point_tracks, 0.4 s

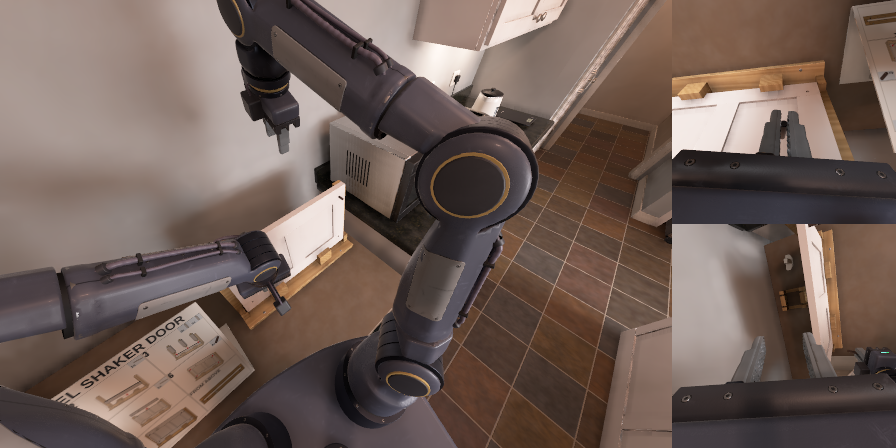R -123 -179 469, -13 36 92, 56 79 -23, 42. L -177 159 580, -17 47 87, -85 38 -37, 7. Base. Head -29 49. Camera 1598, 0 -66 -75
0: (268.2, 84.2, 0.359)
1: (269.1, 127.4, 0.477)
2: (283.9, 148.3, 0.462)
10: (261.3, 271.7, 0.476)
11: (261.6, 287.1, 0.575)
12: (271.4, 282.1, 0.585)
base: (0.000, 0.000, 0.000)
head: (-0.500, 0.850)

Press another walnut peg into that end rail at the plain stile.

0: (268.6, 84.2, 0.359)
1: (269.4, 127.4, 0.477)
2: (284.2, 148.2, 0.463)
10: (308.4, 269.8, 0.536)
11: (305.4, 274.4, 0.648)
12: (311.0, 269.8, 0.653)
head: (-0.500, 0.849)
